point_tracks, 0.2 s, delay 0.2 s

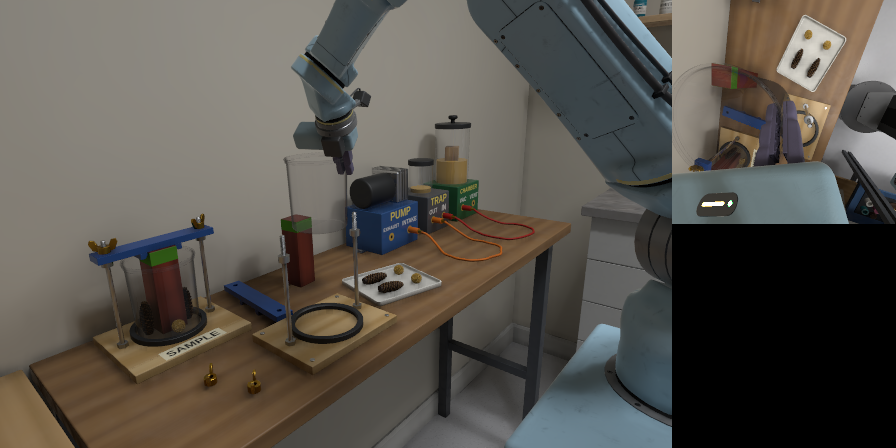R 19 -103 827, 19 67 72, 94 8 -32, 4. Base. Camera 406, -4 -96 -28
0: (332.7, 110.3, 0.740)
1: (338.8, 165.8, 0.831)
2: (351.6, 166.4, 0.823)
base: (0.000, 0.000, 0.000)

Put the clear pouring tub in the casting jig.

0: (318.2, 136.1, 0.677)
1: (323.8, 193.2, 0.768)
2: (336.2, 193.7, 0.763)
